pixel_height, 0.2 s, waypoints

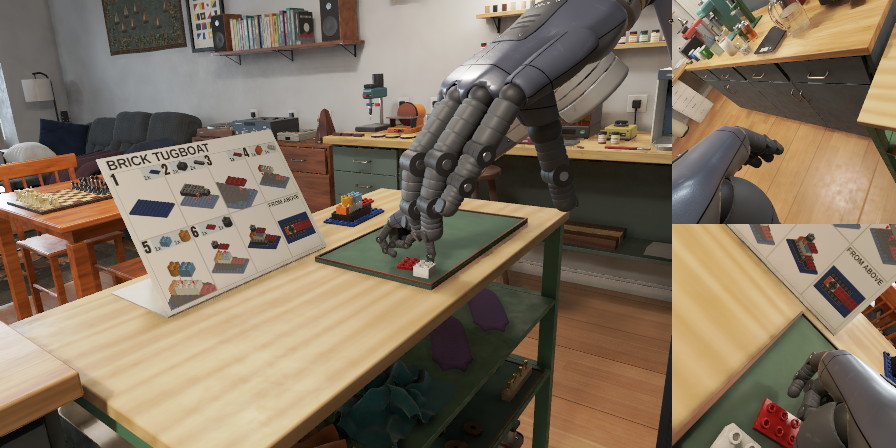R 121 375 977, 0 100 0, -89 0 46, 42, tips 15 2 124, 17 76 108, 6 44 75, -10 41 66, -21 39 60. L 106 101 360, 0 100 0, 97 0 26, 96, tips 15 12 123, 21 -106 124, 4 -106 125, -13 -107 122, -28 -104 102. Base. Camera 396, -2 29 96, 100 6 0

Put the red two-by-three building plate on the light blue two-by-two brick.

R408266006500500500489t501512486i500498500m500500500r500500499l500500500 L492205295500500500500 B500500500
